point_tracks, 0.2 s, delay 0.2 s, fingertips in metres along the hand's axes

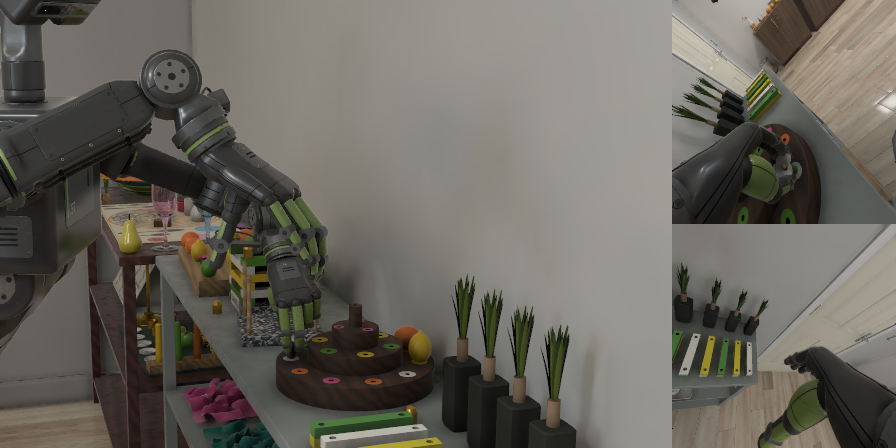R -78 43 1134, -1 98 20, 97 5 -23, 96, tips 15 -12 123, 21 106 124, 4 106 125, -13 107 122, -28 104 102. L -74 197 1668, 11 97 21, -27 -17 95, 13, tips 15 -32 124, 24 -59 125, 6 -60 125, -10 -43 56, -22 -42 50. Base. Camera 580, 1 -98 -19
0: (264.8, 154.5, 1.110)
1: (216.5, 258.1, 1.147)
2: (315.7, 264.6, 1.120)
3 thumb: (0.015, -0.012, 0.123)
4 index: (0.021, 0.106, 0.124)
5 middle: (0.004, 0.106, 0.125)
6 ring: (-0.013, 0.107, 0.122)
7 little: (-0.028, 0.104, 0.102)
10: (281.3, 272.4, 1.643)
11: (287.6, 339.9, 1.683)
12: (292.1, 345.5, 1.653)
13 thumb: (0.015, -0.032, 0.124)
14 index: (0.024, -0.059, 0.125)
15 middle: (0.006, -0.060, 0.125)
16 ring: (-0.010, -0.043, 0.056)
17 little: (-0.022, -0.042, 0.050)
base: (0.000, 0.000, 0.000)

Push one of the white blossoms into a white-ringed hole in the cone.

0: (264.7, 154.4, 1.110)
1: (216.5, 258.0, 1.147)
2: (315.7, 264.4, 1.120)
10: (281.4, 279.2, 1.646)
11: (288.4, 347.5, 1.681)
12: (291.2, 351.0, 1.662)
13 thumb: (0.015, -0.044, 0.121)
14 index: (0.023, -0.053, 0.123)
15 middle: (0.006, -0.051, 0.121)
